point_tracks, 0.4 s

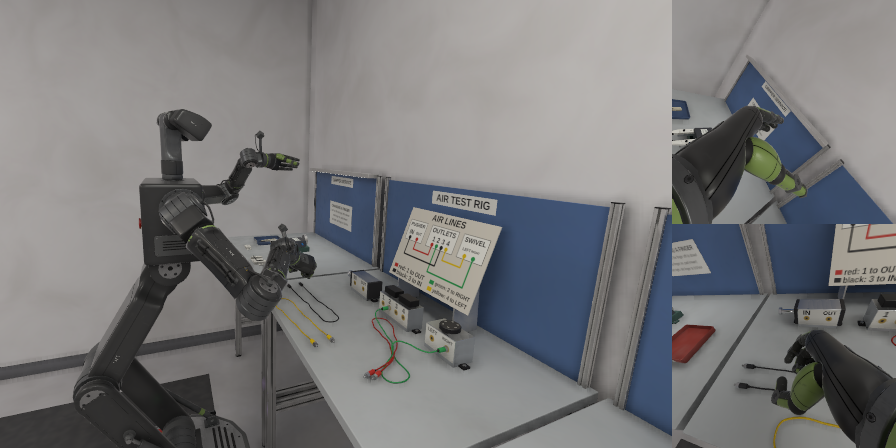R -137 182 1320, -29 59 75, 93 -1 36, 12, tips 17 28 106, 18 67 107, 6 43 74, -10 40 66, -22 39 59. L -175 -276 1540, 97 20 15, 9 28 -96, 96, tips 15 12 123, 21 -106 124, 4 -106 125, -13 -107 122, -28 -104 102. Base. Camera 535, 4 -98 -18
0: (306.3, 254.2, 1.229)
1: (295.2, 270.8, 1.314)
2: (303.4, 270.3, 1.325)
3: (0.017, 0.028, 0.106)
4: (0.018, 0.067, 0.107)
5: (0.006, 0.043, 0.074)
6: (-0.010, 0.040, 0.066)
7: (-0.022, 0.039, 0.059)
10: (269.1, 155.4, 1.521)
11: (295.6, 162.9, 1.484)
12: (296.0, 160.1, 1.595)
13: (0.015, 0.012, 0.123)
14: (0.021, -0.106, 0.124)
15: (0.004, -0.106, 0.125)
16: (-0.013, -0.107, 0.122)
17: (-0.028, -0.104, 0.102)
base: (0.000, 0.000, 0.000)

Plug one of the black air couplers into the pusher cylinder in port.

0: (297.9, 258.0, 1.325)
1: (287.6, 279.1, 1.387)
2: (295.1, 278.2, 1.403)
3: (0.017, 0.027, 0.106)
4: (0.018, 0.066, 0.107)
5: (0.006, 0.044, 0.073)
7: (-0.021, 0.040, 0.059)
10: (269.0, 155.4, 1.522)
11: (295.5, 162.9, 1.485)
12: (295.9, 160.2, 1.596)
